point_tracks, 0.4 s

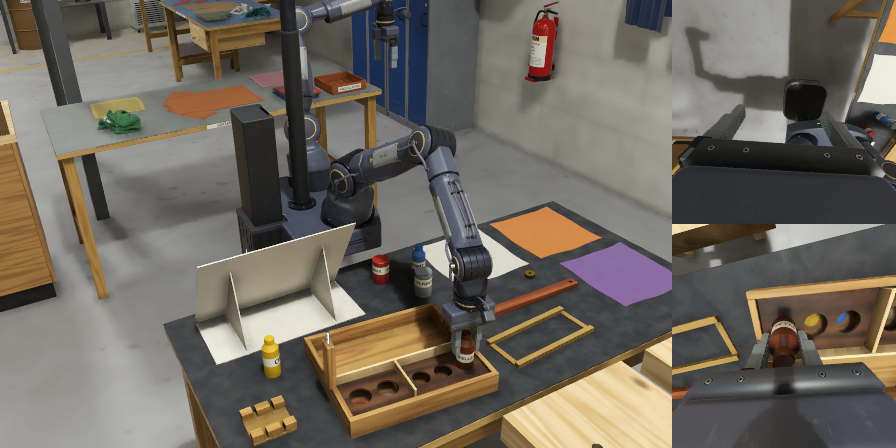R 296 280 1475, 4 88 48, -93 20 -30, 39. L 171 -564 2230, 4 88 48, 40 42 -81, 110. Base. Camera 1060, -4 -88 -48
0: (467.9, 302.8, 1.418)
1: (476.0, 342.6, 1.484)
2: (453.4, 349.3, 1.466)
10: (384.3, 23.8, 2.173)
11: (393.4, 63.7, 2.177)
12: (375.9, 55.4, 2.283)
base: (0.000, 0.000, 0.000)

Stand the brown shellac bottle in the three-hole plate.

0: (467.8, 306.8, 1.423)
1: (475.3, 346.5, 1.488)
2: (453.9, 352.9, 1.472)
10: (384.3, 23.8, 2.173)
11: (393.4, 63.6, 2.177)
12: (376.0, 55.5, 2.283)
base: (0.000, 0.000, 0.001)
